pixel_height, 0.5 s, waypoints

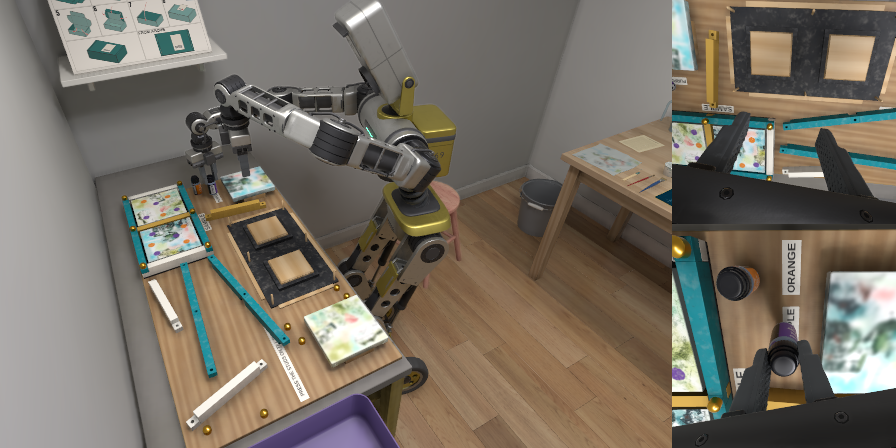R -447 846 1285, 0 100 0, 76 0 65, 27. L -250 612 1000, -2 100 9, 30 9 -95, 65. Base. Camera 944, -1 63 77, 100 1 0

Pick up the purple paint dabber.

R218165160468489494473 L253166306551464500485 B500500501
